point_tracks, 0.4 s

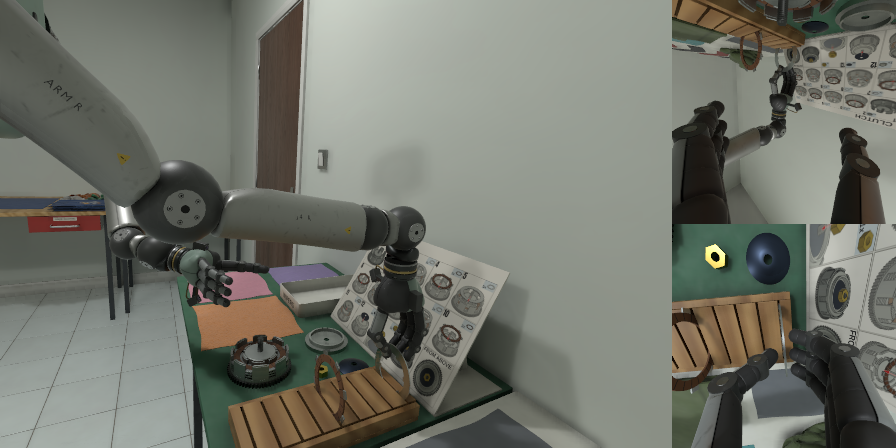R 110 235 646, -3 98 22, 89 -7 46, 12, tips 0 -16 145, 23 15 147, 0 14 146, -23 14 147. L -194 117 725, 94 22 -25, 29 -16 94, 126, tips 0 76 145, 23 -74 146, 0 -74 147, -23 -74 147. Base. Camera 458, 7 -98 -19
0: (397.6, 287.5, 0.620)
1: (386.0, 348.7, 0.639)
2: (399.7, 344.7, 0.654)
3: (0.000, -0.016, 0.145)
4: (0.023, 0.015, 0.147)
5: (0.000, 0.014, 0.146)
6: (-0.023, 0.014, 0.147)
10: (196.4, 263.8, 0.755)
11: (260.8, 268.3, 0.794)
12: (223.2, 289.8, 0.656)
13: (0.000, 0.076, 0.145)
14: (0.023, -0.074, 0.146)
15: (0.000, -0.074, 0.147)
16: (-0.023, -0.074, 0.147)
base: (0.000, 0.000, 0.000)

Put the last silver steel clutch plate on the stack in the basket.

0: (397.8, 287.7, 0.620)
1: (387.9, 348.5, 0.640)
2: (398.3, 345.4, 0.652)
3: (0.000, -0.012, 0.145)
4: (0.023, 0.010, 0.147)
5: (0.000, 0.010, 0.146)
6: (-0.023, 0.008, 0.147)
10: (196.5, 264.0, 0.755)
11: (260.8, 268.5, 0.793)
12: (223.3, 290.0, 0.656)
